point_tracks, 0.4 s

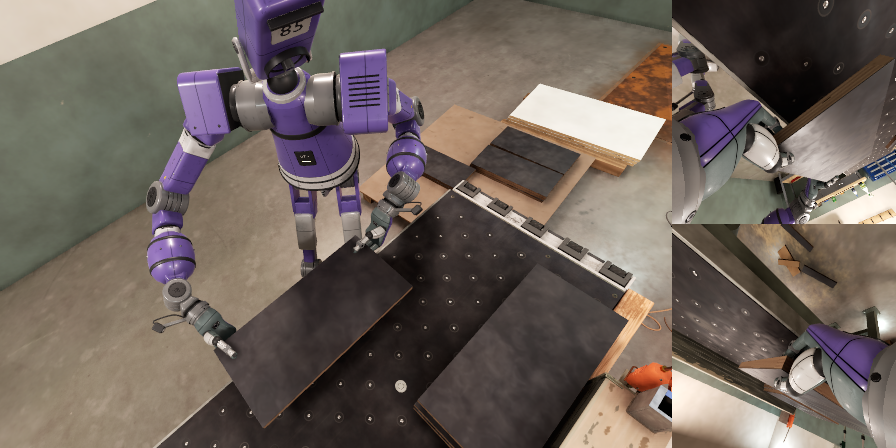R -241 316 807, 71 28 -65, 36 65 67, 14, tips 15 36 124, 21 65 126, 4 66 125, -13 66 121. L 56 76 936, -76 53 -38, -7 -64 -76, 12, tips 16 -36 124, 21 -64 126, 3 -63 125, -13 -62 121. Camera 878, -13 -59 -79
0: (210.7, 330.5, 0.885)
1: (230.4, 352.2, 0.796)
2: (238.4, 357.7, 0.819)
3: (0.015, 0.036, 0.124)
4: (0.021, 0.065, 0.126)
5: (0.004, 0.066, 0.125)
6: (-0.013, 0.066, 0.121)
10: (385.6, 227.4, 0.982)
11: (355.1, 247.0, 0.924)
12: (355.3, 253.8, 0.949)
13: (0.016, -0.036, 0.124)
14: (0.021, -0.064, 0.126)
15: (0.003, -0.063, 0.125)
16: (-0.013, -0.062, 0.121)

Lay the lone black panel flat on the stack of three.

0: (225.8, 341.1, 0.852)
1: (248.9, 365.5, 0.766)
2: (253.6, 368.7, 0.779)
3: (0.018, 0.064, 0.112)
4: (0.020, 0.046, 0.119)
5: (0.004, 0.057, 0.123)
6: (-0.012, 0.064, 0.121)
10: (404.5, 233.0, 0.949)
11: (374.0, 254.9, 0.895)
12: (373.8, 259.1, 0.910)
13: (0.016, -0.061, 0.113)
14: (0.020, -0.044, 0.119)
15: (0.004, -0.054, 0.122)
16: (-0.013, -0.059, 0.120)
